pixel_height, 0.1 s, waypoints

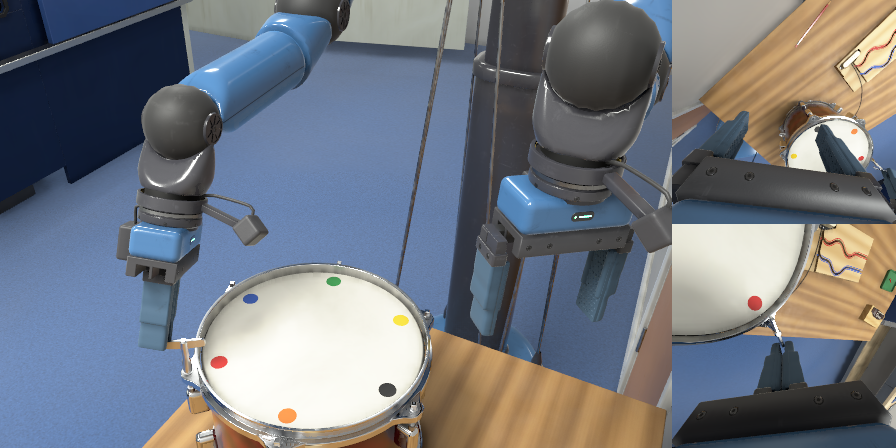R -192 471 483, -17 90 -40, -2 -41 -91, 5. L 176 376 417, -4 100 -7, -97 -6 -22, 94. Camera 709, 0 56 83, 100 1 0

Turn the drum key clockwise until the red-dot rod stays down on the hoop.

R161328236493538483497 L538307332
